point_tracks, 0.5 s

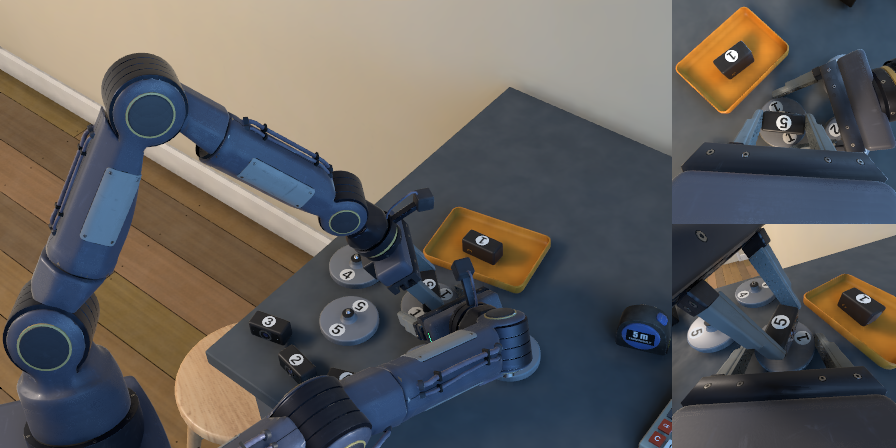R 146 121 1669, -33 -14 93, 89 -39 25, 89. L 138 89 1650, 59 53 61, 12 69 -71, 59. Camera 2162, -11 -70 -70
0: (468.2, 322.4, 1.557)
1: (401.1, 319.4, 1.656)
2: (464.0, 289.6, 1.683)
10: (382.7, 241.7, 1.576)
11: (433.6, 303.7, 1.622)
12: (423.9, 264.3, 1.678)

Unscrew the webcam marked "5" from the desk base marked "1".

0: (469.0, 322.3, 1.556)
1: (406.5, 316.9, 1.657)
2: (460.7, 291.7, 1.680)
10: (399.3, 260.9, 1.546)
11: (447.0, 294.0, 1.632)
12: (410.2, 274.4, 1.666)
